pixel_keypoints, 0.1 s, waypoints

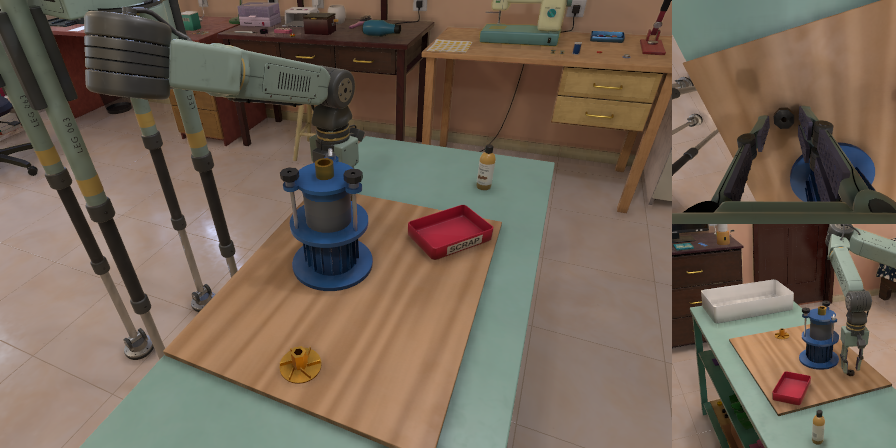R 4 -47 958, 6 81 58, 76 34 -55, 37. Base. Camera 572, -6 -81 -58

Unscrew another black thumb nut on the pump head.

R494336448493411459504429445 B500500500
